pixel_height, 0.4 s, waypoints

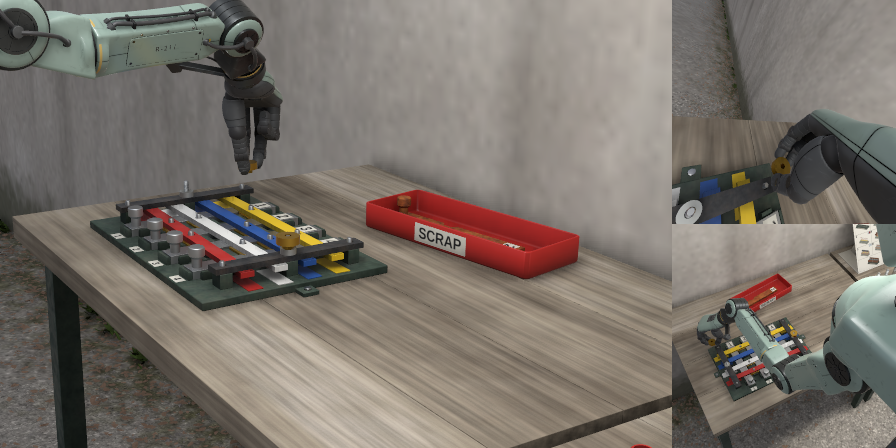R -139 432 1726, 1 100 0, 19 0 98, 22, tips 18 35 148, 31 76 150, 7 76 149, -13 52 67. Base. Camera 501, 0 30 95, 100 -1 0

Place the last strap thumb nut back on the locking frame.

R211157082499460501485t501522493i498489496m500489496r500500500 B500500500
